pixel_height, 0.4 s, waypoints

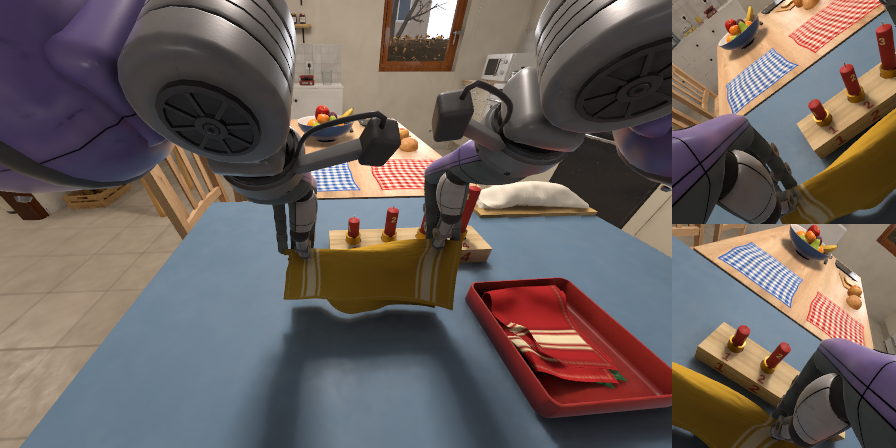R 133 191 246, 1 100 -6, -3 6 100, 0, tips 13 39 125, 18 51 126, 4 51 126, -13 47 122. L -44 203 233, 0 100 -5, 3 -5 -100, 0, tips 17 -44 122, 22 -57 125, 4 -55 124, -13 -52 122. Base. Camera 337, 0 57 82, 100 0 0

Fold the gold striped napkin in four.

R448235146500500500500t504524490i502485494m500493497r500501500 L317249134500500500500t500491496i499510496m500502499r500500500 B500500500
